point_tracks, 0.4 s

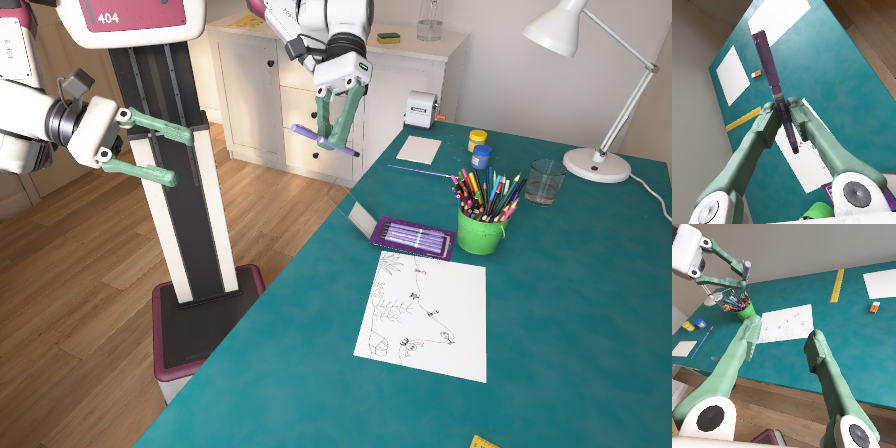R -222 -94 621, 95 29 11, -23 91 -35, 50. L -6 -127 676, -15 98 -14, -69 0 72, 8. Camera 632, 0 -80 -60
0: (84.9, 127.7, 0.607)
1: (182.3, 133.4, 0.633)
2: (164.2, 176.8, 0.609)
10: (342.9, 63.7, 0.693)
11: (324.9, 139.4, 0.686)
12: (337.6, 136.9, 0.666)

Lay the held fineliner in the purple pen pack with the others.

0: (85.4, 127.8, 0.608)
1: (182.8, 133.6, 0.633)
2: (164.7, 176.9, 0.609)
10: (369.8, 69.7, 0.735)
11: (358.2, 144.0, 0.750)
12: (370.2, 144.7, 0.747)
